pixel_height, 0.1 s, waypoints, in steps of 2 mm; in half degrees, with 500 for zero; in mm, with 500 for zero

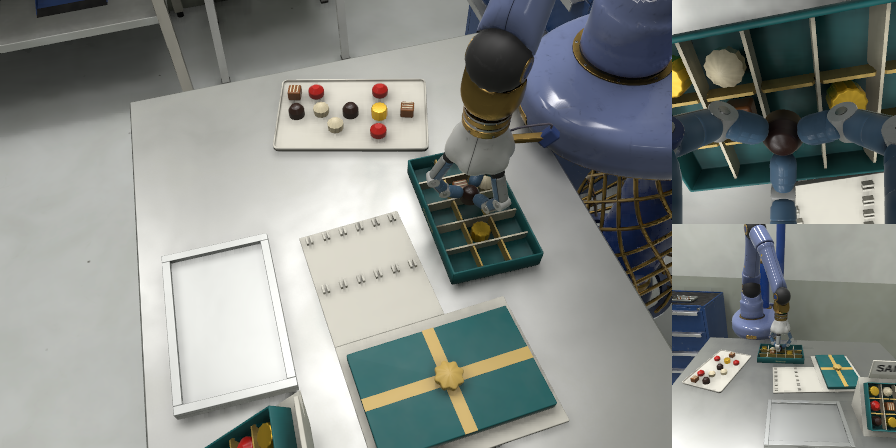R 156 712 549, -1 100 1, -45 0 -89, 21, tips 0 -20 133, 16 9 133, -16 8 133. Camera 1657, -5 82 58, 100 6 0

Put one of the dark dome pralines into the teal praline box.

R471198470500500500485t500508495i488494493m511494492
